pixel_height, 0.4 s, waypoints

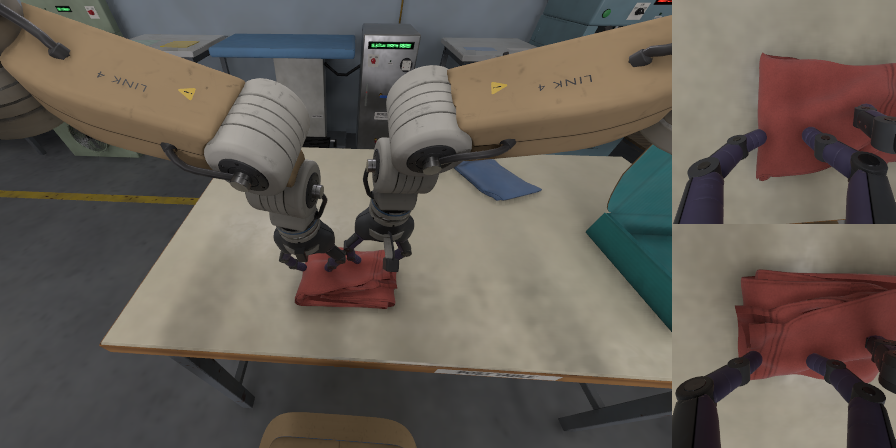R 73 400 296, -4 99 14, -100 -4 5, 42, tips 0 -29 146, 0 30 147. L -40 401 281, 7 97 22, 100 -6 -6, 34, tips 0 26 146, 0 -25 147. Base. Camera 456, 0 71 70, 100 0 0

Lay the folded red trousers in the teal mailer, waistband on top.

R371262037496500500501t500500500i500499500 L315272037506499500499t500500500i500500500 B500500500
